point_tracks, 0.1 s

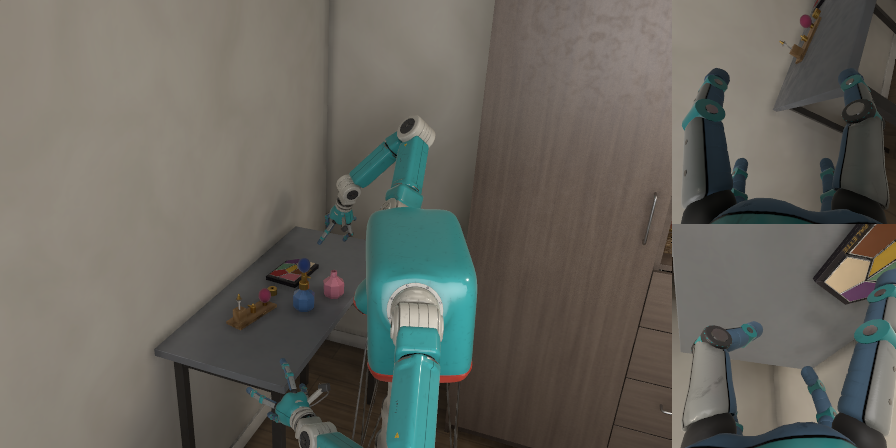R 3 30 2270, -18 70 69, -74 -56 38, 60, tips 0 -37 123, 96 0 109, 0 37 123, -96 0 109. L -145 407 1573, -50 -30 81, 83 8 54, 126, tips 0 73 123, 73 0 123, 0 -73 123, -73 0 123. Base. Camera 1098, 2 -91 -41
0: (342.4, 207.2, 2.188)
1: (344.3, 237.9, 2.255)
2: (327.6, 225.1, 2.285)
3: (0.000, -0.037, 0.123)
4: (0.096, 0.000, 0.109)
5: (0.000, 0.037, 0.123)
6: (-0.096, 0.000, 0.109)
10: (298.2, 414.7, 1.475)
11: (301.7, 386.3, 1.612)
12: (249.3, 389.9, 1.533)
13: (0.000, 0.073, 0.123)
14: (0.073, 0.000, 0.123)
15: (0.000, -0.073, 0.123)
16: (-0.073, 0.000, 0.123)
base: (0.000, 0.000, 0.000)

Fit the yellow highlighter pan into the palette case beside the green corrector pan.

done
